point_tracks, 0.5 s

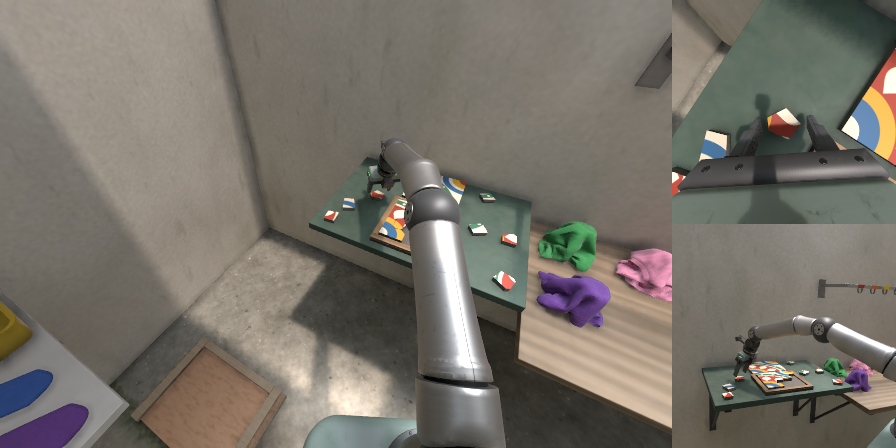R 160 -132 1023, -6 38 92, 99 -12 11, 64. Camera 665, 0 -72 -70
0: (385.5, 169.3, 0.912)
1: (367.1, 188.5, 1.018)
2: (388.9, 186.3, 1.028)

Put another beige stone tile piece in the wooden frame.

0: (385.7, 171.6, 0.918)
1: (366.9, 190.4, 1.023)
2: (388.6, 188.0, 1.034)
